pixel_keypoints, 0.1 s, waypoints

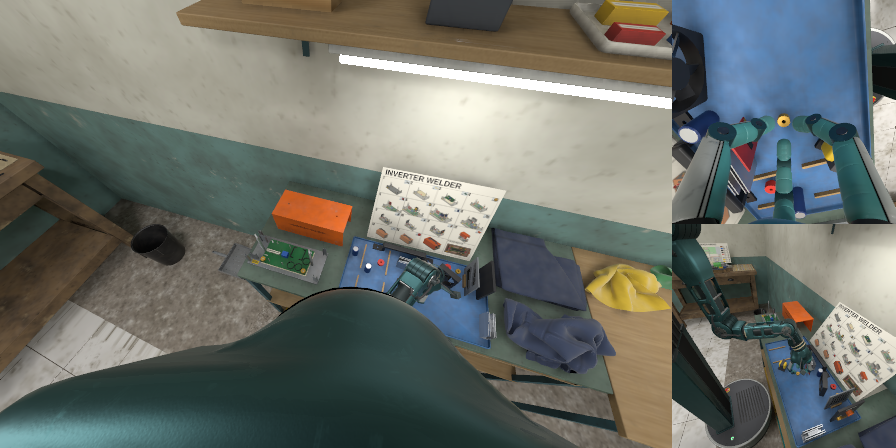R 285 231 798, 0 54 84, -92 33 -21, 25, tips 0 -21 152, 18 10 152, -18 11 153. Base. Camera 843, 0 -54 -84

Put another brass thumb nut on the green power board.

R589580513582593510574599513t500501500i500500500m500500500 B500500500
